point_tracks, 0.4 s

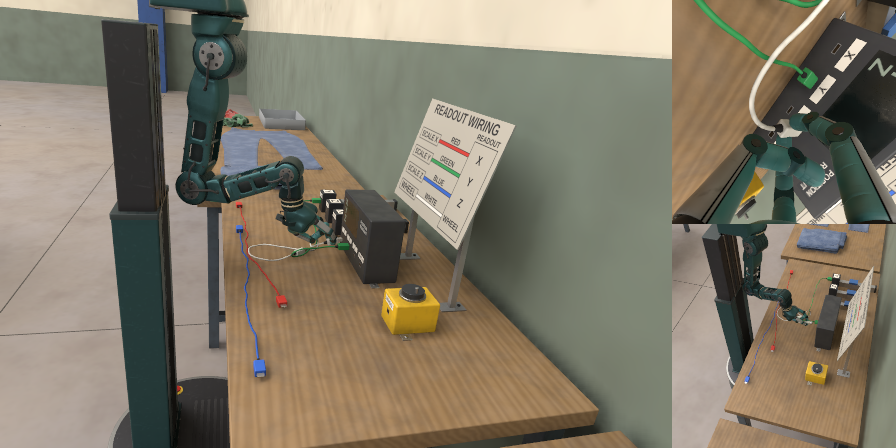R -23 48 1320, 63 57 53, 69 -73 -2, 24, tips 0 29 106, 14 8 153, -13 7 153. Base. Camera 620, 9 -93 -37
0: (298.6, 215.2, 1.257)
1: (321.5, 245.3, 1.321)
2: (332.0, 234.2, 1.320)
3: (0.000, 0.029, 0.106)
4: (0.014, 0.008, 0.153)
5: (-0.013, 0.007, 0.153)
base: (0.000, 0.000, 0.000)

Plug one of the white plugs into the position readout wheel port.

0: (304.4, 223.1, 1.219)
1: (330.8, 253.8, 1.272)
2: (338.4, 246.6, 1.269)
4: (-0.004, -0.002, 0.144)
5: (0.005, -0.003, 0.143)
